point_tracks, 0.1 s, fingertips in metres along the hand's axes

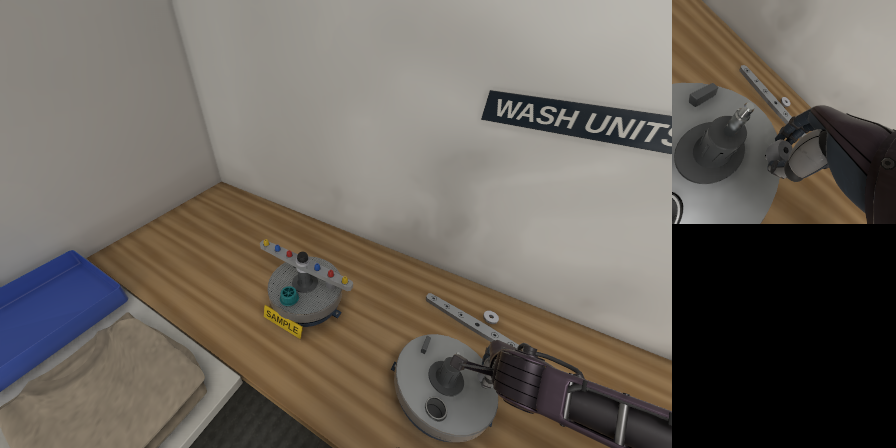R 292 290 583, 0 78 63, 53 -53 66, 24, tips 12 21 105, 20 56 105, 5 57 105, -9 36 47, -18 35 43. Base. Camera 695, 0 -78 -63
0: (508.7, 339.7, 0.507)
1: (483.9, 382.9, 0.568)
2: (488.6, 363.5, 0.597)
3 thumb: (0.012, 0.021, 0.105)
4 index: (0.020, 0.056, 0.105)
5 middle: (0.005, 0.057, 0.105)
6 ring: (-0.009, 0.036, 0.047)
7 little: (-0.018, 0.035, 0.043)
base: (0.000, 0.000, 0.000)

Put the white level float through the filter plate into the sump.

0: (507.6, 341.5, 0.511)
1: (483.9, 380.7, 0.577)
2: (487.0, 367.9, 0.596)
3 thumb: (0.013, 0.039, 0.100)
4 index: (0.019, 0.049, 0.103)
5 middle: (0.004, 0.047, 0.102)
